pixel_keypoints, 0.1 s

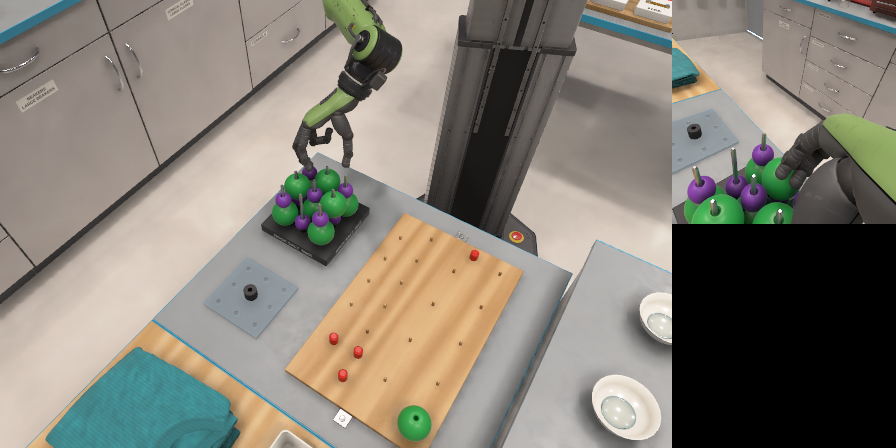R -17 -118 1001, 8 89 45, -100 5 7, 54, tips 15 12 124, 24 82 126, 6 82 125, -10 40 66. Base. Camera 843, 0 -62 -79

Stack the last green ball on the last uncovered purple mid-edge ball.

R482311463507407465464408466t500498500i500502500m500502500r500500500 B500500500
